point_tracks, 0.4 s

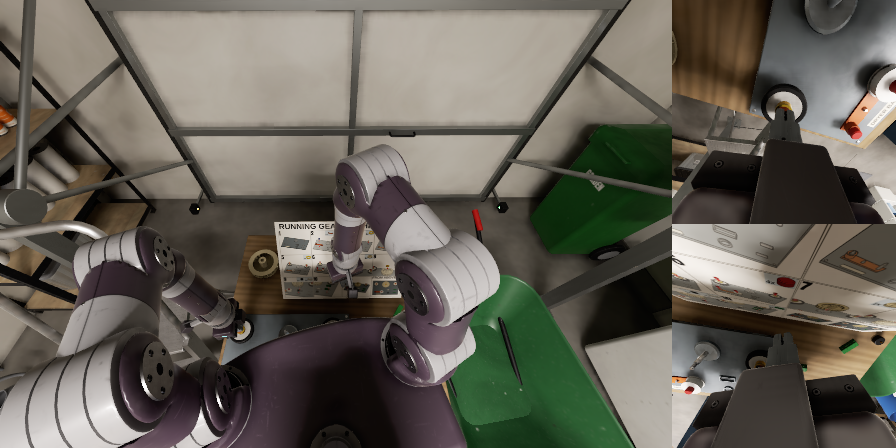R 25 182 804, 0 58 82, 93 -30 22, 2. L -299 312 769, -1 57 82, 16 81 -56, 2. Base. Camera 896, 0 -58 -81
0: (344.1, 263.5, 0.706)
1: (339.7, 281.6, 0.801)
2: (346.1, 279.2, 0.806)
10: (222.6, 315.3, 0.670)
11: (236.3, 329.9, 0.763)
12: (236.7, 322.3, 0.775)
base: (0.000, 0.000, 0.000)

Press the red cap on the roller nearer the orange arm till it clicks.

0: (343.6, 263.0, 0.707)
1: (338.7, 281.4, 0.802)
2: (346.2, 278.5, 0.808)
10: (222.5, 315.3, 0.672)
11: (236.3, 330.7, 0.763)
12: (236.9, 321.8, 0.777)
